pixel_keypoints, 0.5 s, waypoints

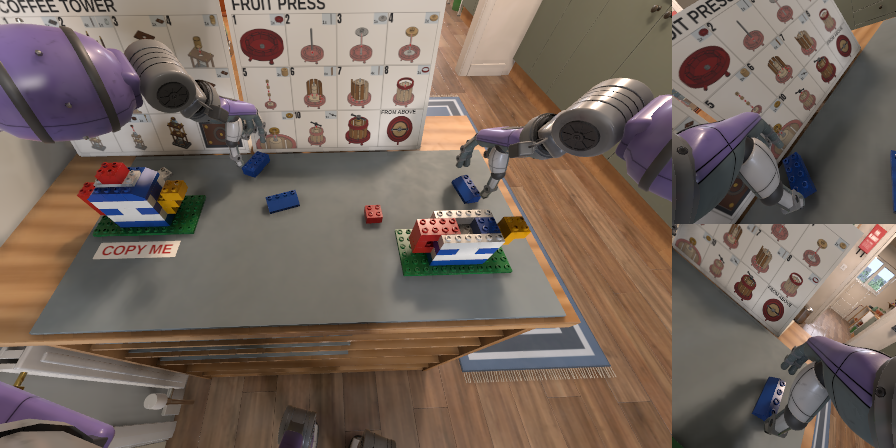R 283 -98 532, -1 57 82, -19 -80 56, 73, tips 15 3 124, 24 91 125, 6 91 125, -10 40 66. L -187 -165 573, 1 58 82, -41 75 -52, 49, tips 15 -3 124, 15 -91 125, 6 -44 75, -10 -40 66. Base. Head 15 55. Camera 435, 0 -57 -82

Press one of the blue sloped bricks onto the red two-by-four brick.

R660367543642461543623419529t500507500i500494500m500495500r500500499 L397308500406402500424374500t500500500i500500500m500500500r500500500 B500500500 E498500
